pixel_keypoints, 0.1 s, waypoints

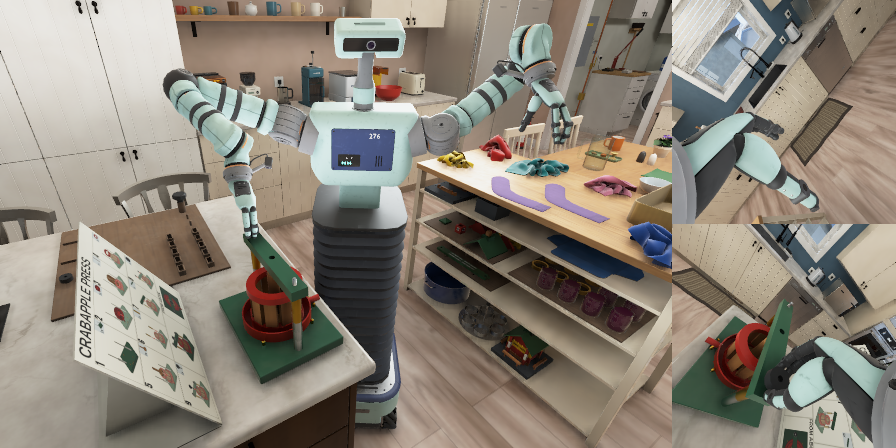R -198 13 848, 0 87 49, 28 48 -83, 26, tips 13 19 104, 18 59 106, 4 57 105. L 461 -205 820, -1 87 49, -38 -46 80, 81, tips 13 10 103, 18 -89 104, 3 -90 105. Base. Camera 644, 1 -87 -49

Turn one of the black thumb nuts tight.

R409435500415501492416510510t502527489i499481493m500490496 L717279501684356501721373501 B500500500
